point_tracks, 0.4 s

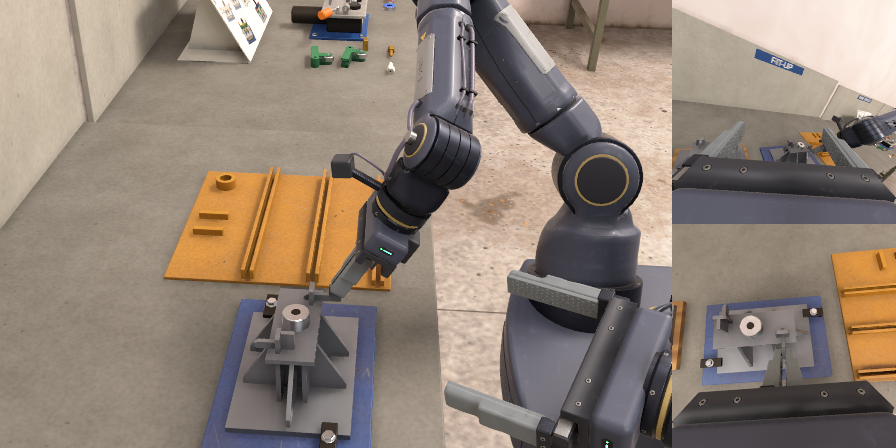R 8 76 1027, -51 70 50, 7 -54 84, 5. L 124 90 631, -84 -24 48, 51 -66 56, 110. Base. Camera 736, 2 -84 -54
0: (392.0, 216.1, 0.967)
1: (340.4, 288.2, 1.017)
2: (341.6, 276.6, 1.037)
10: (650.2, 389.3, 0.573)
11: (524.0, 279.9, 0.667)
12: (457.9, 401.8, 0.595)
base: (0.000, 0.000, 0.000)

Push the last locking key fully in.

0: (376.9, 215.1, 0.968)
1: (325.7, 289.8, 1.013)
2: (327.9, 273.0, 1.043)
10: (650.0, 389.6, 0.573)
11: (523.9, 280.1, 0.667)
12: (457.7, 402.0, 0.595)
